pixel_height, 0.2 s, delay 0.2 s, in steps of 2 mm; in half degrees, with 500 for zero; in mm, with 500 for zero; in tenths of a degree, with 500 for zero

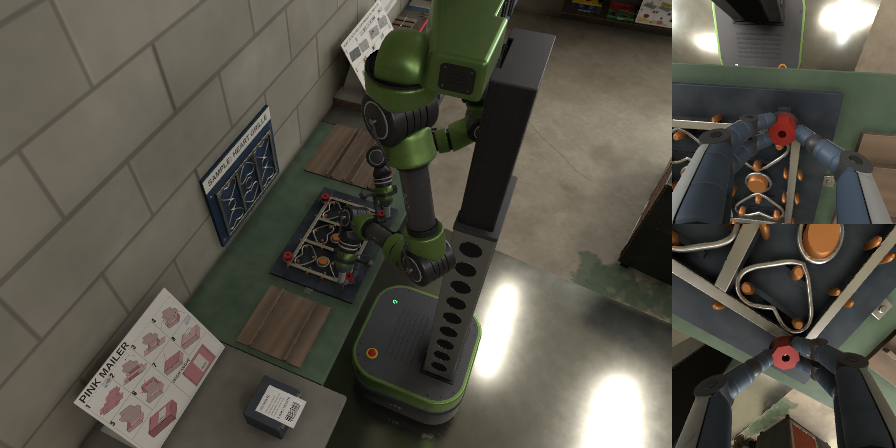R 113 1364 1198, -2 100 6, -28 -7 96, 18, tips 0 -18 144, 12 17 146, -12 17 146. L -10 1364 932, 3 100 6, -45 7 -89, 18, tips 0 18 144, 12 -17 146, -12 -17 146. Base. Camera 2211, -3 76 65, 100 4 0

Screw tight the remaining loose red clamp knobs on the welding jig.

R381212424500605500485t500525488i500476489m500480491 L347275424500615501485t500477490i500519492m500517493 B500500500
